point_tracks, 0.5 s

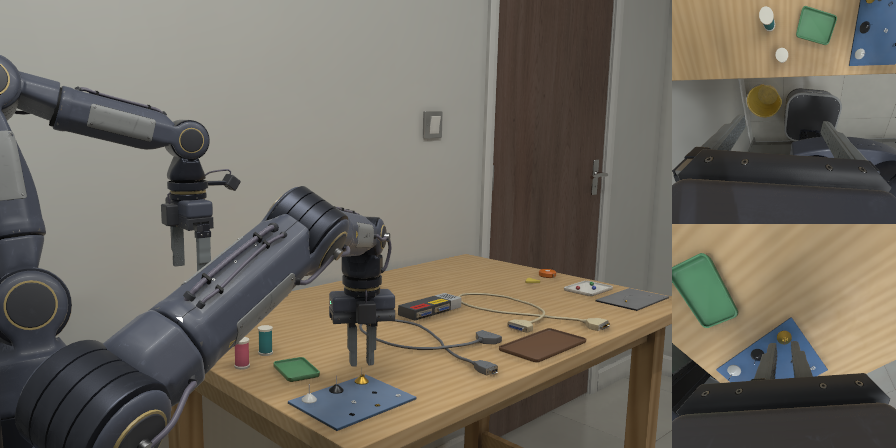R 46 241 1196, 0 99 17, 99 -3 16, 20. L -259 74 1188, 0 99 17, 55 14 -82, 110. Camera 1291, 0 -99 -17
0: (361.0, 292.2, 1.176)
1: (349.8, 357.6, 1.193)
2: (371.5, 356.2, 1.200)
10: (187.2, 197.8, 1.168)
11: (203.7, 271.9, 1.134)
12: (176.8, 257.9, 1.241)

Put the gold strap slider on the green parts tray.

0: (360.5, 304.4, 1.183)
1: (349.3, 369.3, 1.200)
2: (371.0, 367.8, 1.207)
10: (187.2, 197.9, 1.168)
11: (203.8, 272.0, 1.134)
12: (176.8, 257.9, 1.241)
